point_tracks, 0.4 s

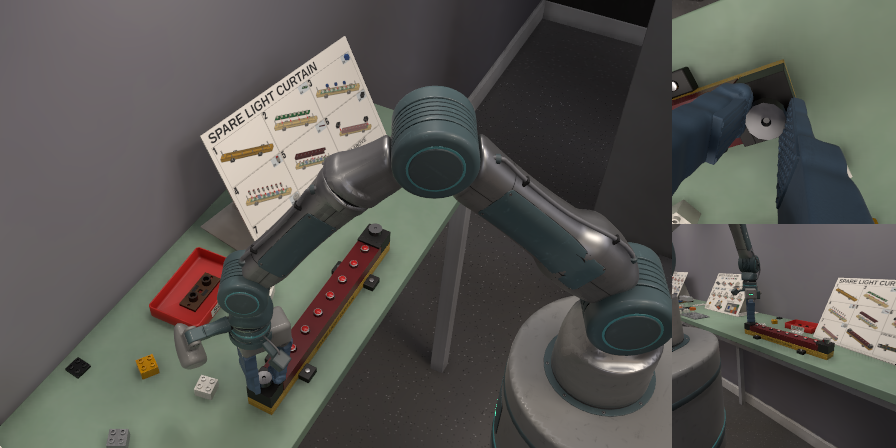R -131 262 1441, 1 71 71, -90 31 -30, 24. Base. Camera 1276, 0 -70 -71
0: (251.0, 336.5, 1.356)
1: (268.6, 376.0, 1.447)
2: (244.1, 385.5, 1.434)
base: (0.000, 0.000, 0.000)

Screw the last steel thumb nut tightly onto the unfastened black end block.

0: (251.7, 331.4, 1.362)
1: (262.0, 377.6, 1.444)
2: (251.8, 372.9, 1.451)
